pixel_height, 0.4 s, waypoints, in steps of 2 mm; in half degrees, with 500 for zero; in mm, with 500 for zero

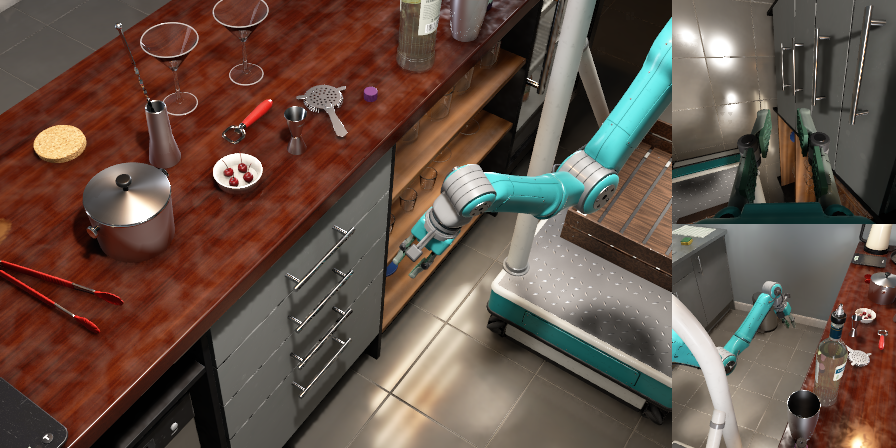R 146 1314 1070, -39 92 5, -76 -35 55, 28. Camera 2187, 0 75 66, 100 0 0

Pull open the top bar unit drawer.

R368227436509500511501
